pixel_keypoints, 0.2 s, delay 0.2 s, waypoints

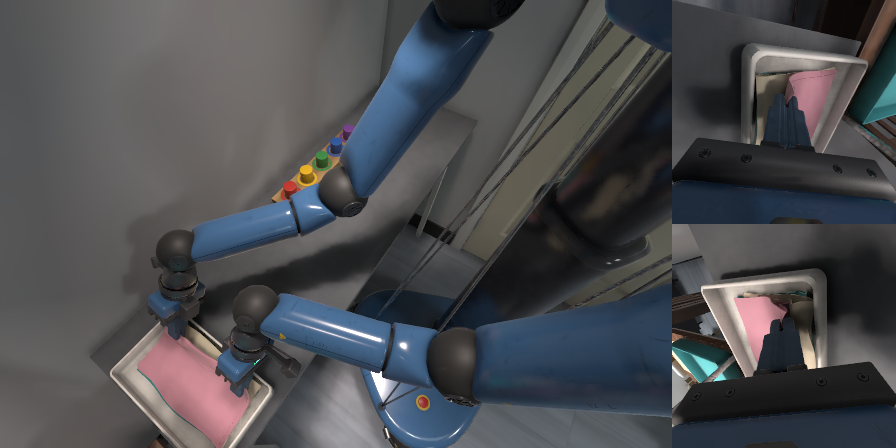R -344 230 695, -27 82 50, 51 -32 80, 2. L -190 320 633, -27 82 50, -51 32 -80, 2. Base. Camera 748, -1 -56 -83

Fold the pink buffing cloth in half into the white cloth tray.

R344593502340656506347650499 L413680504402741507408732500 B500500500
